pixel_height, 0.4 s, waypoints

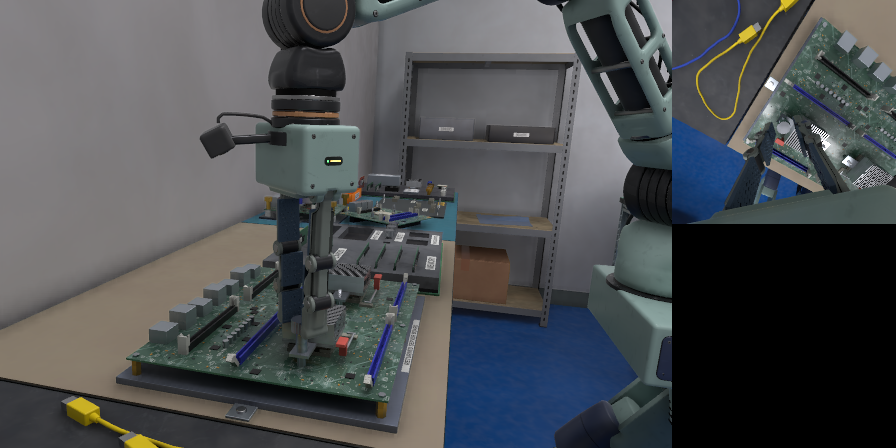R -28 188 474, 0 100 1, -57 0 82, 34. Base. Camera 252, 1 21 98, 100 -3 0

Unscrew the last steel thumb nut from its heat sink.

R301308062500503500480
